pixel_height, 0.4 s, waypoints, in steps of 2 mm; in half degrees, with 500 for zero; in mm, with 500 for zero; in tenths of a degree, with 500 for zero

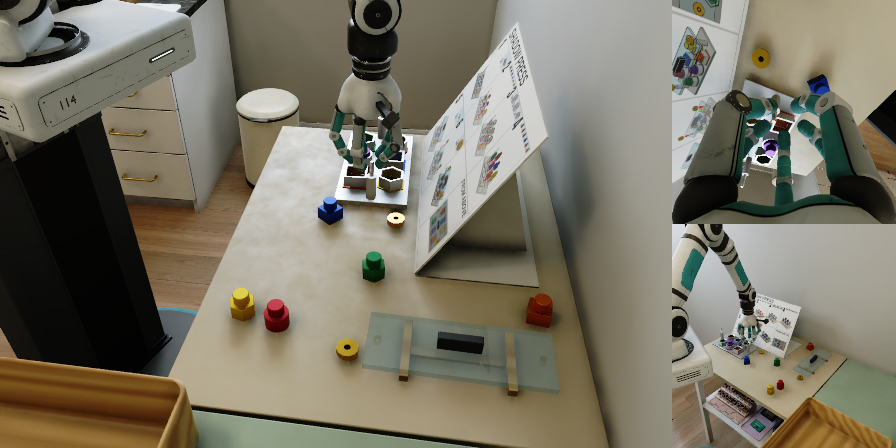R 47 523 843, -2 100 0, -78 -1 63, 36, tips 0 -26 146, 25 -8 146, 15 21 146, -15 21 147, -25 -8 146. Base. Camera 1418, -1 62 78, 100 1 0

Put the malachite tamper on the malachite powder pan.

R373224434499503499501t500500500i500500500m500501500r500501500l500500500 B500500500
